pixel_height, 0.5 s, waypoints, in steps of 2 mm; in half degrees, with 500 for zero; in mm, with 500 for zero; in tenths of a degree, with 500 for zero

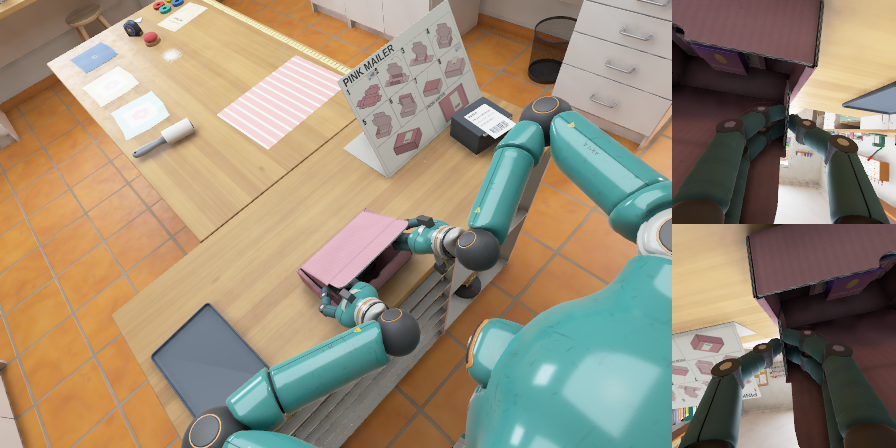R 6 738 468, -55 57 61, -79 -12 -60, 0, tips 0 -9 145, 12 5 145, -12 8 146. L -145 736 335, -57 55 61, -68 11 -73, 0, tips 0 10 145, 12 -5 145, -12 -5 146. Base. Camera 1697, -15 82 55, 98 18 0

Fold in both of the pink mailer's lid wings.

R387213497470501474500t500513493i500492496m500492497 L319273497470497470500t500485493i500507497m500511494 B500500500
